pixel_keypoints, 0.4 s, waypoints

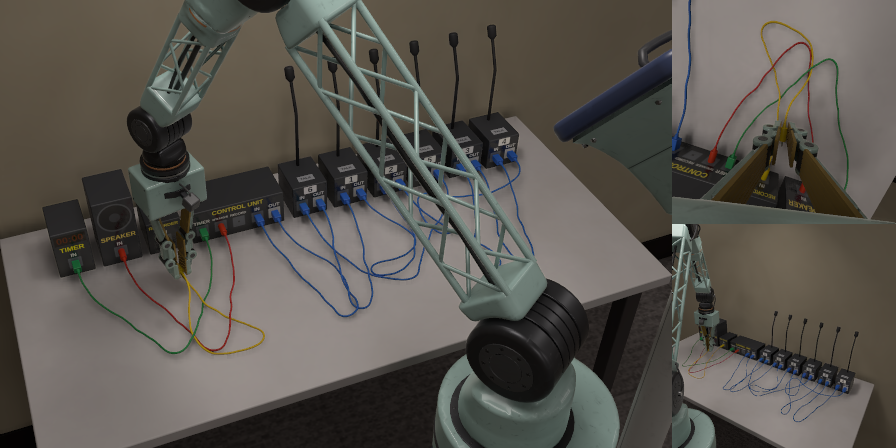R -314 80 1805, -1 77 64, -82 36 -44, 12. Base. Camera 1317, 0 -76 -65

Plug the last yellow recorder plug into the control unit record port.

R392438547400503543391507547 B500500500
